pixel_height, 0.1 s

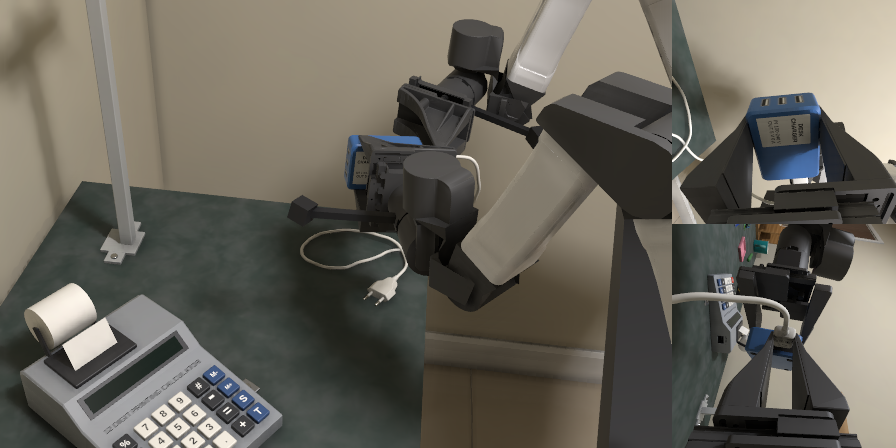R 157 543 871, -50 -1 -86, 3 -100 -1, 19. L 56 546 841, -13 9 99, 5 -99 10, 62. Camera 746, 3 60 80, 100 -5 0

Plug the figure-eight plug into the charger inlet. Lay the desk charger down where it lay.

R440152202500500500490 L363164198500501499490
